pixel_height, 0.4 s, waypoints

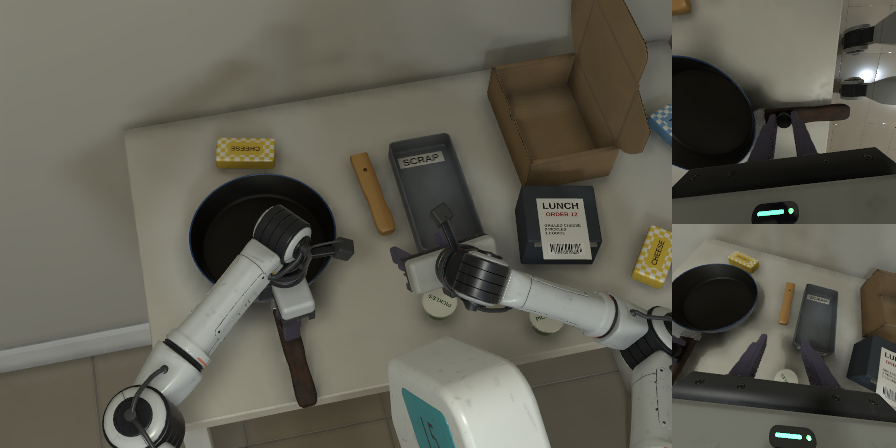R 137 1366 817, -23 75 62, 94 0 35, 62. L -64 1420 716, 0 100 0, 33 0 -94, 26. Camera 1481, 1 85 53, 100 -1 0

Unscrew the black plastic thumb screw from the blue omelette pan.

R418247115 L287321061500503500511
